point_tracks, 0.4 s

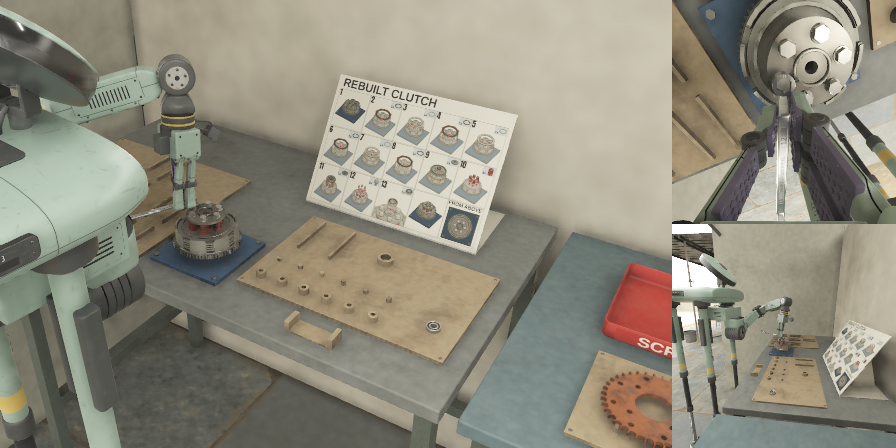R -307 -51 1449, -4 93 37, 60 32 -74, 10. Base. Camera 856, 3 -85 -53
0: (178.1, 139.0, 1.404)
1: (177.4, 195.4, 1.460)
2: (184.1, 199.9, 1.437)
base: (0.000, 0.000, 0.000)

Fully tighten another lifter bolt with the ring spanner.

0: (187.7, 136.1, 1.415)
1: (185.8, 190.1, 1.477)
2: (181.2, 193.6, 1.460)
